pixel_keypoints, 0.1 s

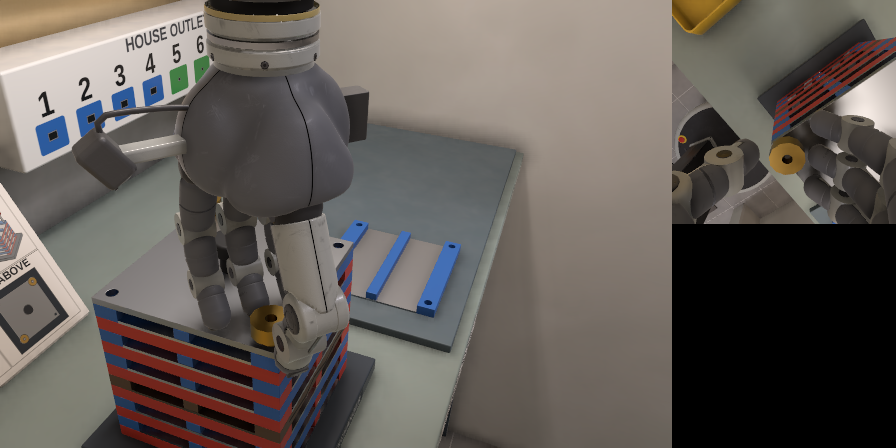R -44 62 402, -3 86 51, -49 -46 74, 40, tips 0 -33 176, 30 29 178, 0 30 178, -30 29 178. Base. Camera 462, 4 -86 -51

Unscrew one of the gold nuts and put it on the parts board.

R431395500433674496434597503t500500500i500499500m500500500r500499499 B500500500
